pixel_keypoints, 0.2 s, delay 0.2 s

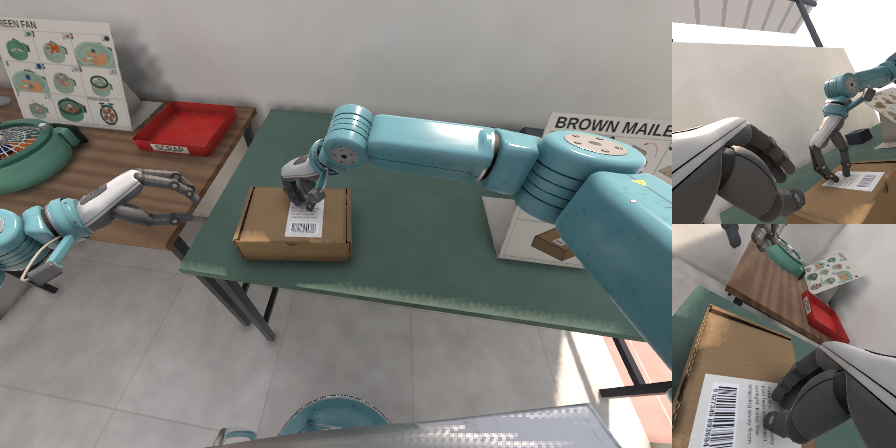R -71 -46 564, 1 61 79, -80 -47 37, 13, tips 15 31 124, 21 59 125, 4 60 125. L -261 -31 455, 71 19 68, -37 92 13, 19, tips 15 -30 124, 21 -64 125, 4 -64 125. Base. Camera 511, 0 -61 -80

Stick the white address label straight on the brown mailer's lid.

R459397454474473458459461464t500501500i501504501m500503501 L263443506349490506356455504t500501500i500500500m500500500 B500500500
